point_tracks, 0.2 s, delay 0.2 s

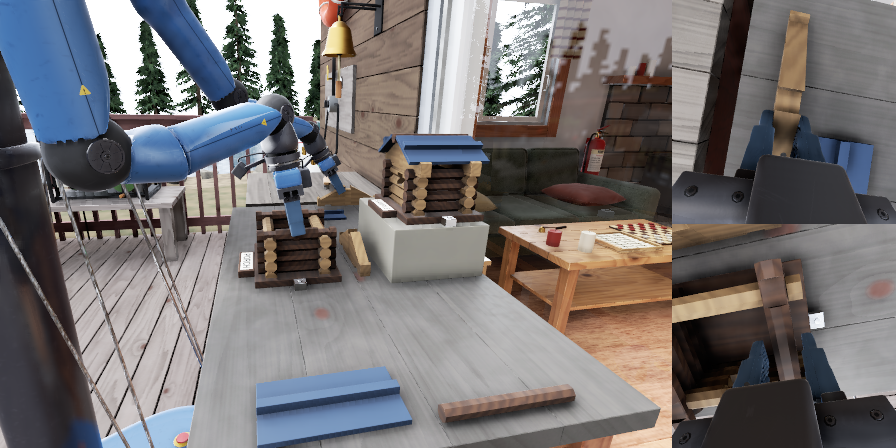R -82 4 771, 15 93 33, 21 30 -93, 36. L 13 -124 1319, 47 80 37, 21 31 -93, 23. Base. Camera 362, 2 -95 -31
0: (284.0, 168.0, 0.731)
1: (294.0, 220.9, 0.797)
2: (297.0, 229.2, 0.745)
10: (322.4, 158.5, 1.275)
11: (340.1, 189.2, 1.299)
12: (337.5, 186.6, 1.339)
base: (0.000, 0.000, 0.000)

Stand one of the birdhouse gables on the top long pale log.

0: (299.8, 160.2, 0.684)
1: (309.0, 217.1, 0.750)
2: (313.4, 225.7, 0.698)
10: (315.5, 146.0, 1.224)
11: (333.1, 177.9, 1.255)
12: (332.6, 176.6, 1.274)
